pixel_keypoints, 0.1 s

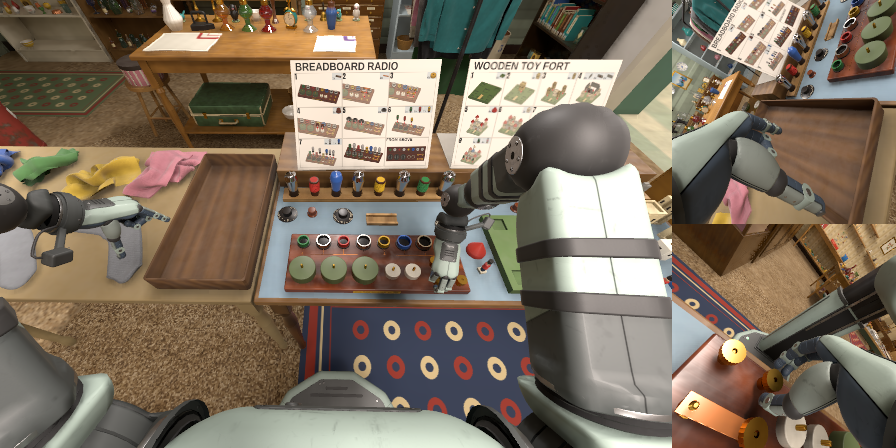R 253 134 626, 0 59 80, -21 79 -58, 33, tips 12 17 105, 20 62 105, 5 62 105, -8 34 55. L -380 22 506, 0 59 81, -52 69 -51, 61, tips 12 11 103, 13 -89 104, 5 -36 62, -9 -34 55. Base. Camera 1396, 0 -59 -80

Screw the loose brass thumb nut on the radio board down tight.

R620543499601567496602592502t500503500i500497500m500498500r500500500 L264454501288540497328494503t500500500i500499500m500500500r500500500 B500500500
